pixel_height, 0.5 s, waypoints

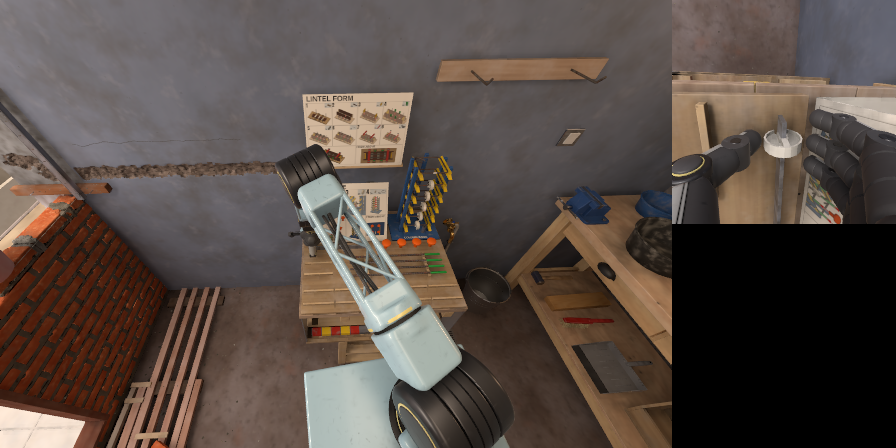R -110 1030 798, -1 97 23, -5 -23 97, 51, tips 0 -38 176, 30 36 178, 0 36 178, -30 36 178. Base. Camera 1079, 0 74 68, 100 0 0

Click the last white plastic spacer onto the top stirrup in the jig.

R312245049500500500486t500506500i500492500m500494500r500492500 B500500500
